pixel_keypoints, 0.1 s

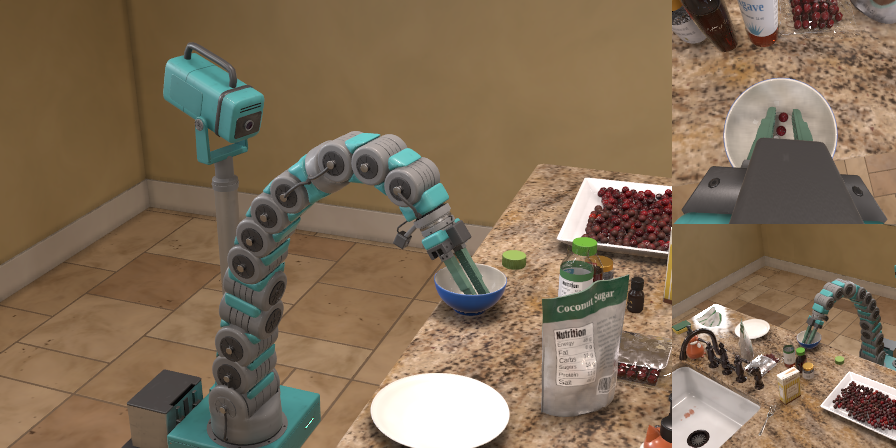R 251 128 1726, 50 86 1, -58 34 -74, 24. Camera 1755, -3 -92 -40

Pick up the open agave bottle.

R606512499647592500634608497
